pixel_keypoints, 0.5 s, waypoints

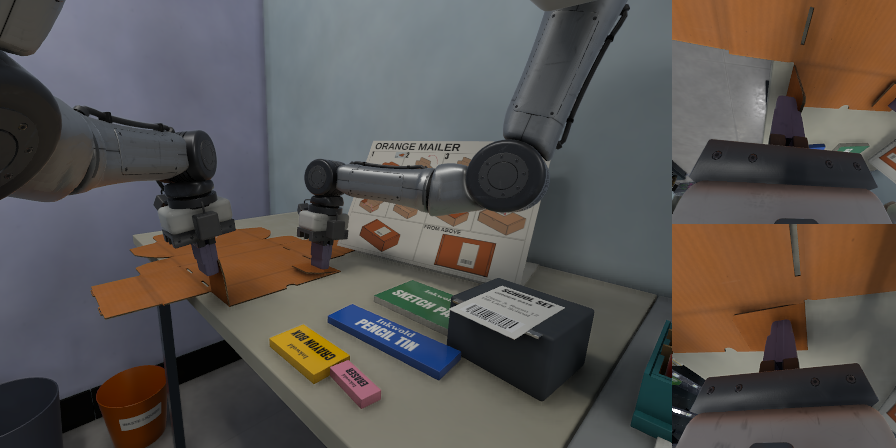R -33 78 716, -10 98 15, 75 -2 66, 0. L -208 66 556, 9 95 31, 75 -27 61, 0. Base. Camera 260, 1 -97 -23

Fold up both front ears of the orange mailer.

R490470502479556498489555504 L383490566402585560391592562 B500500500
